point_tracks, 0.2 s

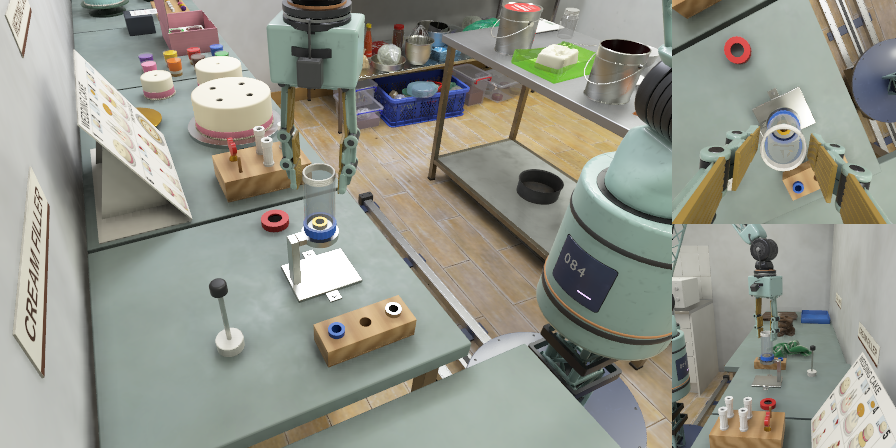R -27 -81 769, -1 78 62, 99 11 -12, 65. Camera 652, 1 -78 -63
0: (317.4, 103.8, 0.694)
1: (292.9, 170.6, 0.774)
2: (344.2, 175.7, 0.764)

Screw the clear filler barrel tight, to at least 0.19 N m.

0: (317.2, 104.4, 0.695)
1: (292.5, 176.3, 0.763)
2: (343.9, 171.0, 0.777)
